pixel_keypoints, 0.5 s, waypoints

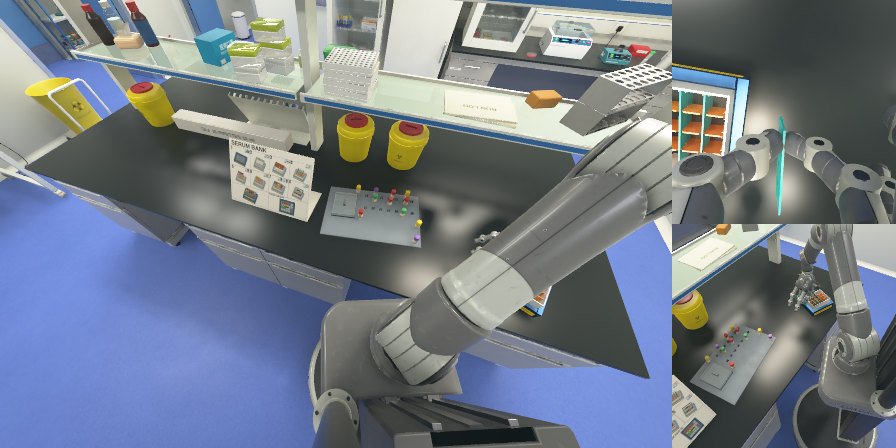R 599 130 811, -13 54 83, -83 -52 21, 0, tips 0 -12 175, 30 95 177, 0 8 177, -30 95 176. Base. Camera 892, 0 -56 -83

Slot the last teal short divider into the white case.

R739570431706591439701585440t500511495i500500500m500481491r500500500 B500500500
